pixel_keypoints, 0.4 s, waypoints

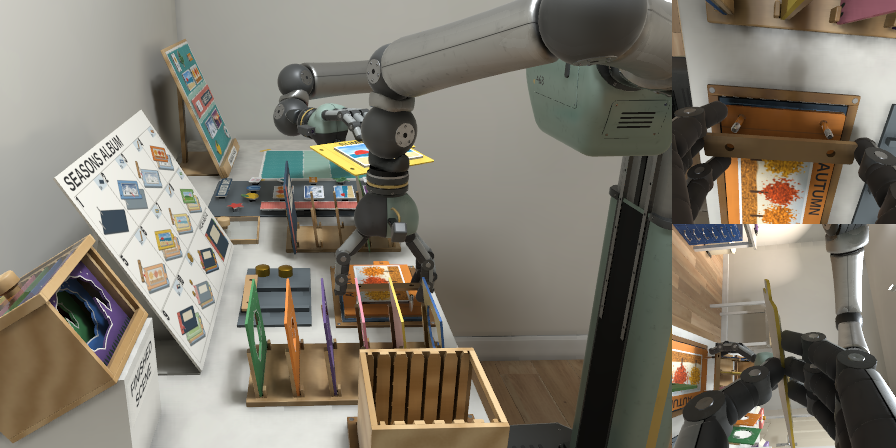R 54 -152 1150, 62 28 -73, 2 -94 -35, 0, tips 0 -8 144, 23 5 146, 0 5 146, -23 7 146. L 72 91 963, 0 94 34, -100 1 -5, 115, tips 0 65 145, 23 -52 148, 0 -68 145, -23 -52 148. Base. Camera 471, 1 -94 -35

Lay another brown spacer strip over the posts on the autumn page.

R489354500529379500529362500t500526484i500482490m500480489r500485492 L549481493507595493587594492t500487502i500500500m500521503r500500500 B500500500
